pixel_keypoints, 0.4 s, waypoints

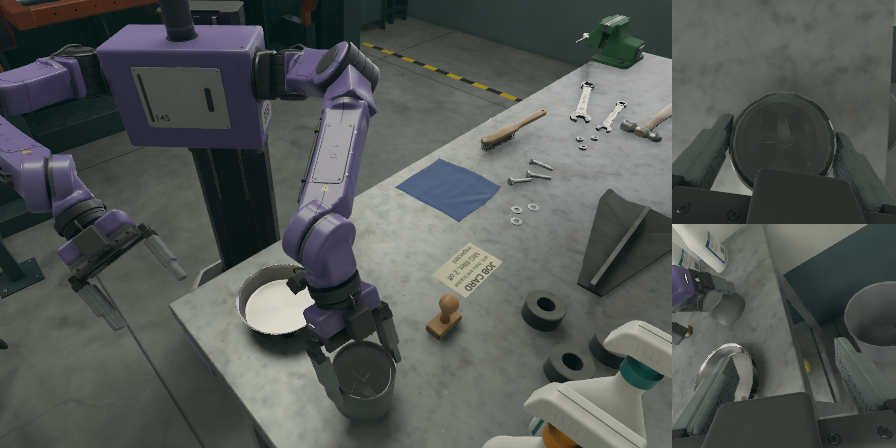R -266 103 604, 64 77 1, -75 63 -18, 94. L 39 208 603, 29 91 31, -80 40 -44, 94. Camera 618, -1 -74 -67

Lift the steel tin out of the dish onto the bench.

R257510500 L479532482471679483536617484
